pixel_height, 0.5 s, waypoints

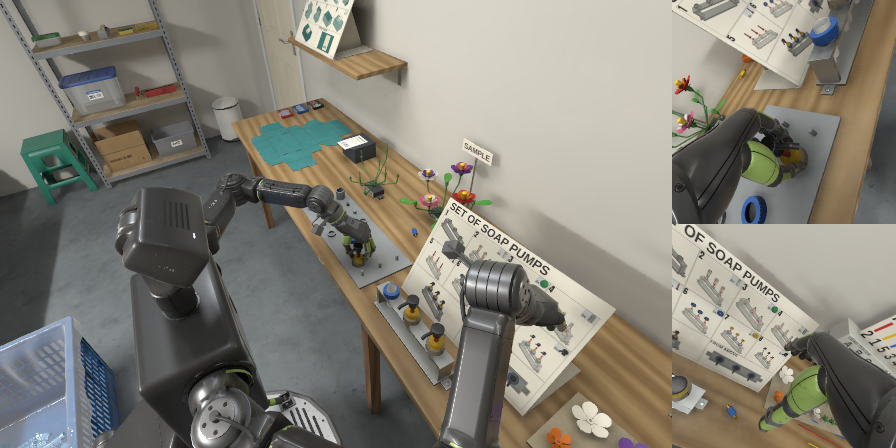R 259 579 367, 0 100 0, 89 0 45, 96, tips 15 -12 123, 21 106 124, 4 106 125, -13 107 122, -28 104 102. L -2 806 795, 0 100 0, -97 0 24, 24, tips 15 -26 125, 24 -66 126, 6 -66 126, -10 -40 66, -21 -39 60. Base. Camera 849, -6 65 76, 100 9 0

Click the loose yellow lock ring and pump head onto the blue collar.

R512328269 L357250061500500500482t503472489i498512494m499511493r500500494l501499495 B500500500
